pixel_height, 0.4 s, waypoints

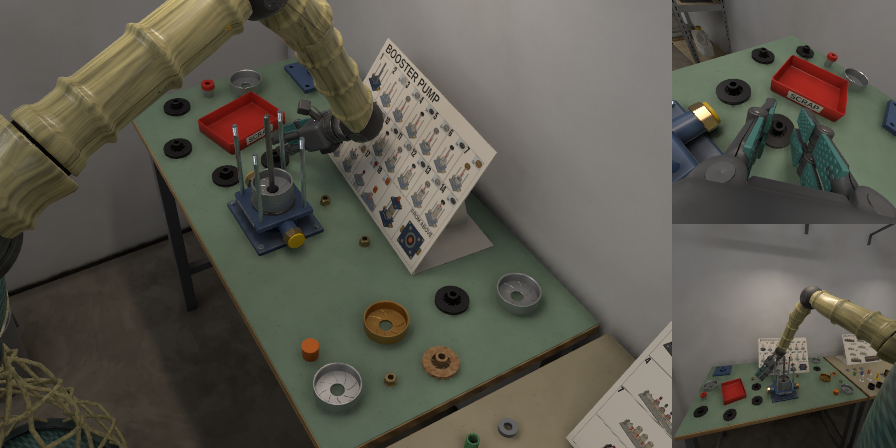R -109 1034 1276, -71 56 43, 52 1 85, 30. Base. Camera 1112, 0 71 70, 100 0 0

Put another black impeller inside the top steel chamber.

R274145045500501500506 B500500500
